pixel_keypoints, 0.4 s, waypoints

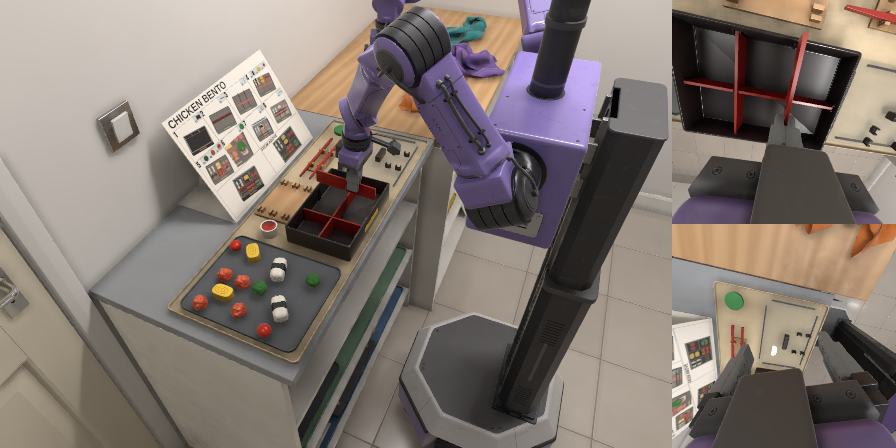R 140 -408 1335, 4 72 69, 100 2 -7, 94. L 44 -97 1193, -2 70 71, 43 -64 64, 3. Base. Camera 850, -4 -72 -69

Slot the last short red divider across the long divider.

R551214500 L521388506520443504517449508 B500500500
